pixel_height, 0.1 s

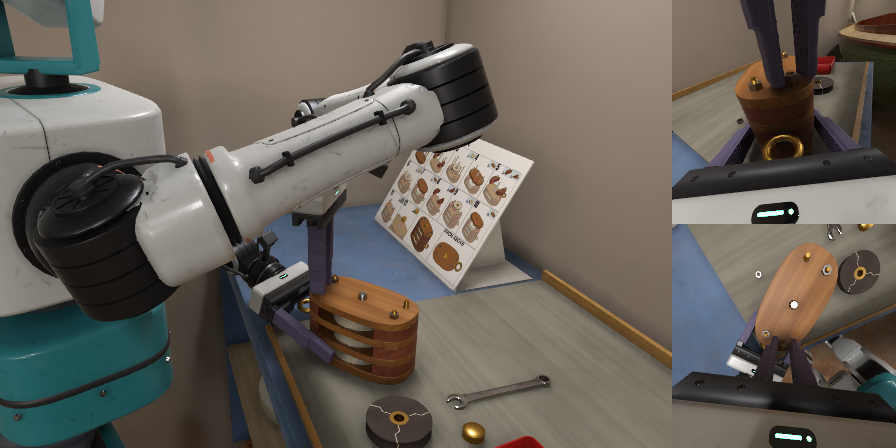R -20 419 781, 0 100 0, -27 0 -96, 22. L 23 519 773, 76 31 -57, -60 0 -80, 98. Base. Camera 552, 0 38 93, 100 -1 0

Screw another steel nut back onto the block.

R321280133500443500500 L346336034500499500490
